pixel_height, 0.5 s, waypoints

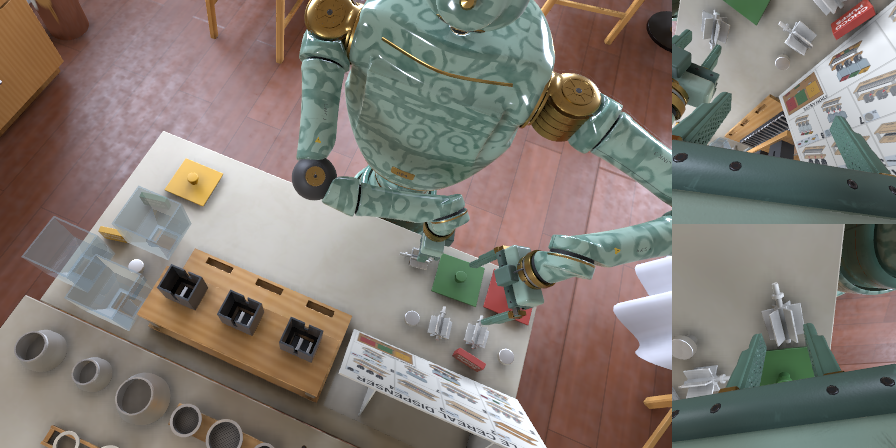R 296 1066 441, 0 100 1, 23 -1 97, 43. L 364 898 280, -42 91 -3, 7 0 -100, 110. Base. Camera 1153, 6 90 43, 100 -7 0

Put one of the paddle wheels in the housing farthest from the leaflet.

R420254048499501500500 L481291255 B500500500
